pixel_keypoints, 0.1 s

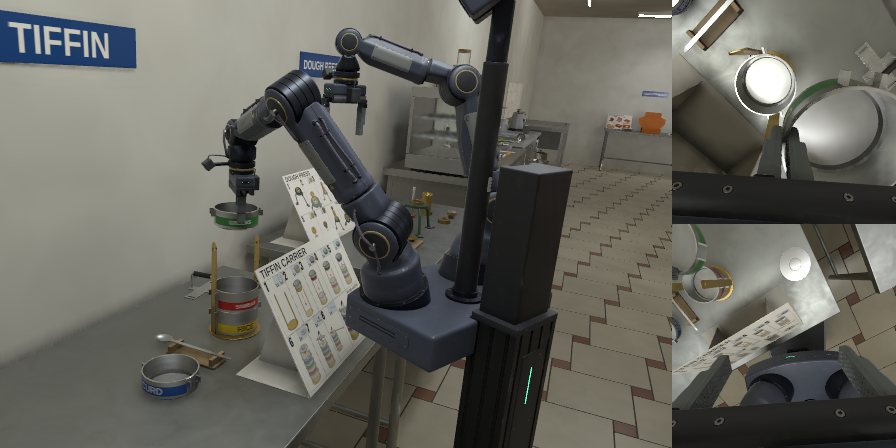R 17 -246 1454, -6 96 26, 76 -12 64, 110. L -251 -16 1445, -7 96 27, -35 -28 90, 5. Base. Camera 684, 7 -96 -26

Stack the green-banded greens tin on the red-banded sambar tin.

R509291500 L408415466406484464409485469 B500500500
